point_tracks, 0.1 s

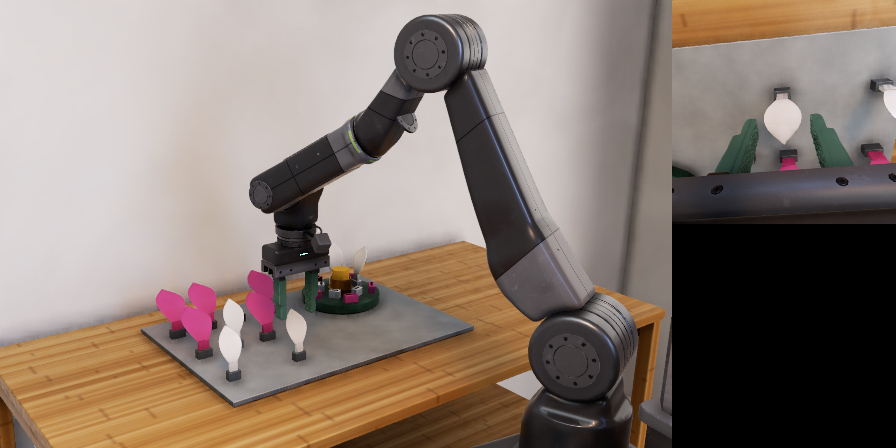R -70 147 1400, -1 96 28, -80 15 -57, 50. Base. Camera 1430, 1 -96 -27
0: (294.9, 241.6, 1.367)
1: (311.3, 303.1, 1.420)
2: (277.9, 311.7, 1.380)
base: (0.000, 0.000, 0.000)

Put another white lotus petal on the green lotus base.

0: (295.5, 245.0, 1.369)
1: (311.7, 306.4, 1.422)
2: (278.4, 315.0, 1.382)
